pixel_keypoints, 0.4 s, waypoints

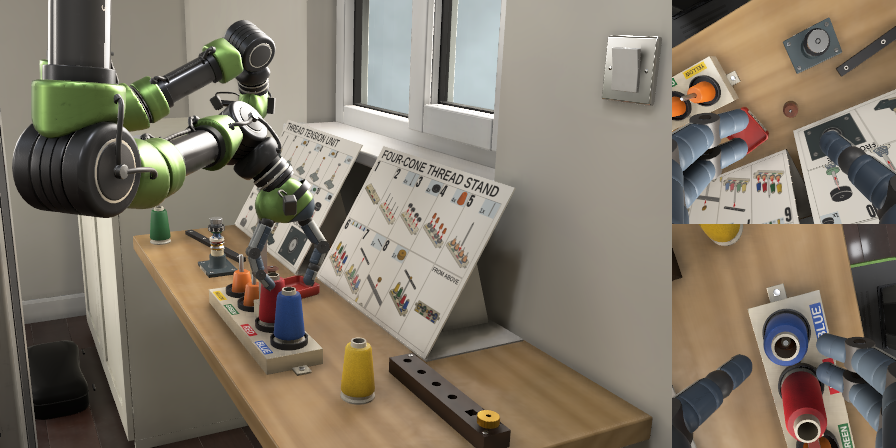R -73 83 1134, 5 100 6, -96 6 -26, 46, tips 0 -32 145, 12 31 146, -12 31 146. L -172 -121 1467, -9 98 18, 11 -17 98, 51, tips 0 35 145, 12 -34 146, -12 -34 146. Base. Camera 513, 1 -96 -27

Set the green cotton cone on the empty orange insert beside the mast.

R451430468475543491429548490t500499500i500501500m500501500 L385300552379383553388390556t500500500i500500500m500500500 B500500500
